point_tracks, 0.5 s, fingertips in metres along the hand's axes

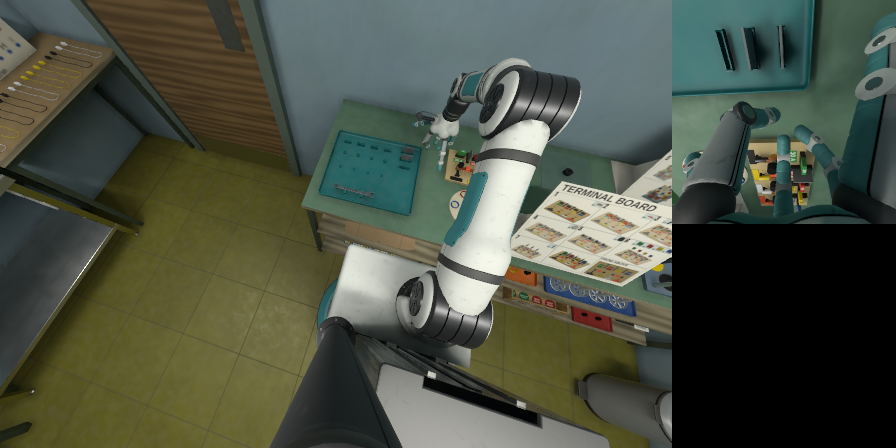R 395 -318 909, 1 36 93, 95 -28 10, 27, tips 0 -21 147, 112 -37 129, 13 17 147, -13 17 147, -112 -37 129. Base. Camera 818, 0 -36 -93
0: (445.7, 121.4, 0.797)
1: (427.1, 146.0, 0.907)
2: (437.5, 143.2, 0.912)
3 thumb: (0.000, -0.021, 0.147)
4 index: (0.112, -0.037, 0.129)
5 middle: (0.013, 0.017, 0.147)
6 ring: (-0.013, 0.017, 0.147)
7 little: (-0.112, -0.037, 0.129)
base: (0.000, 0.000, 0.000)

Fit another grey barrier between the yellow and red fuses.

0: (418.6, 116.0, 0.799)
1: (402.6, 138.6, 0.913)
2: (414.0, 140.9, 0.909)
4 index: (0.113, -0.037, 0.129)
5 middle: (0.013, 0.018, 0.147)
